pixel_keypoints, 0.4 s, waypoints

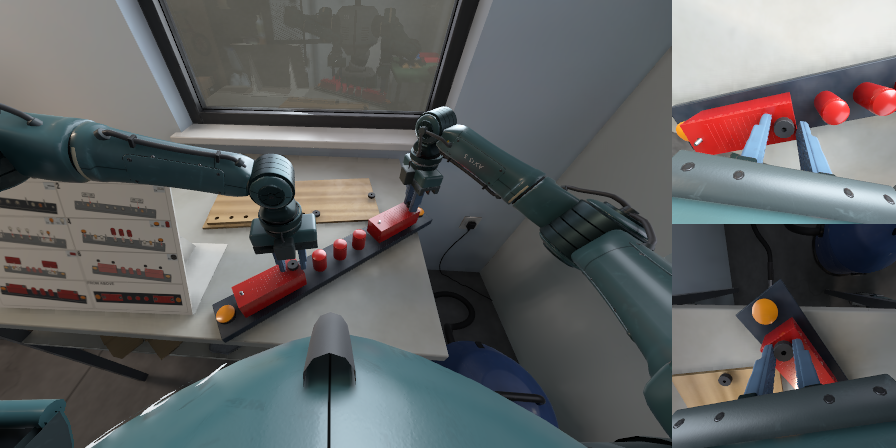R 202 -54 605, 0 70 72, 18 71 -69, 22. L -91 84 471, 0 69 72, 99 -9 9, 32. Base. Head -1 46. Camera 474, 0 -70 -72

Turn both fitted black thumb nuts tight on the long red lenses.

R586410501570459507578478494 L447499500468556500444560499 B500500500
